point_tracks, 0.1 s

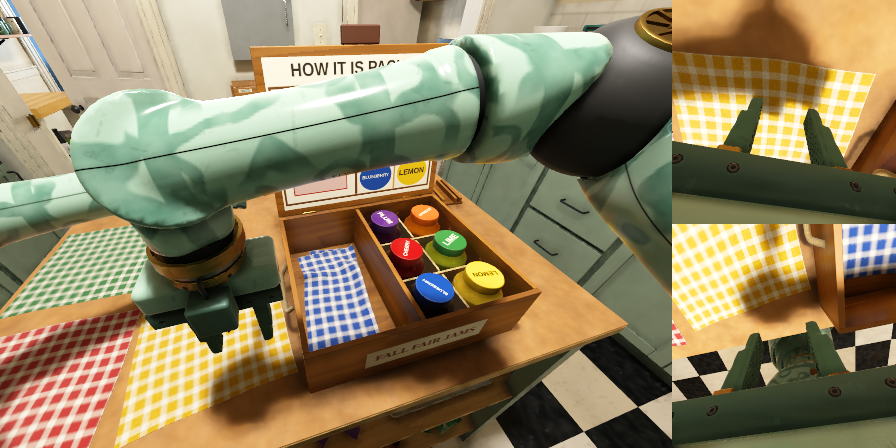R -109 126 295, 1 78 62, 96 -17 21, 46. L -237 98 494, -1 78 62, 96 -17 22, 45. Base. Head 0 38. Camera 436, 0 -79 -62
0: (207.8, 260.5, 0.220)
1: (210.4, 339.9, 0.288)
2: (269.5, 324.9, 0.302)
10: (191.5, 225.7, 0.419)
11: (230.5, 270.2, 0.501)
12: (194.8, 277.3, 0.487)
base: (0.000, 0.000, 0.000)
head: (0.001, 0.665)

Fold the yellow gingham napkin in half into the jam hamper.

0: (170.2, 275.3, 0.228)
1: (180.6, 349.2, 0.295)
2: (239.7, 334.3, 0.309)
10: (191.6, 225.7, 0.420)
11: (230.6, 270.2, 0.502)
12: (194.9, 277.3, 0.487)
head: (0.004, 0.664)
